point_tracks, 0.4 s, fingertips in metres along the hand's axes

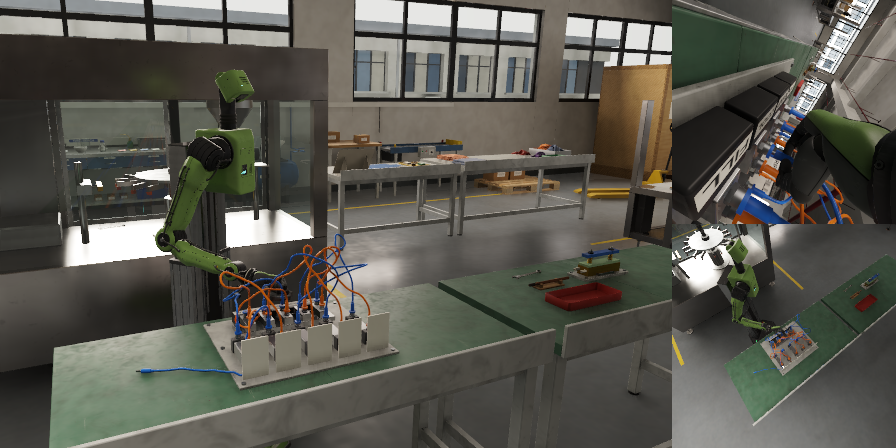R -177 256 1811, 48 43 -76, 86 -7 51, 0, tips 16 37 105, 18 57 108, 6 45 62, -10 44 55. Base. Camera 1629, 1 -97 -24
0: (268.6, 280.8, 1.902)
1: (279.8, 299.5, 1.806)
2: (285.2, 298.7, 1.816)
3 thumb: (0.016, 0.037, 0.105)
4 index: (0.018, 0.057, 0.108)
5 middle: (0.006, 0.045, 0.062)
6 ring: (-0.010, 0.044, 0.055)
base: (0.000, 0.000, 0.000)

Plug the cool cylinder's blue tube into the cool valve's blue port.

0: (266.9, 285.5, 1.903)
1: (277.7, 304.9, 1.807)
2: (283.2, 304.1, 1.817)
3 thumb: (0.022, 0.062, 0.086)
4 index: (0.026, 0.031, 0.087)
base: (0.000, 0.000, -0.001)
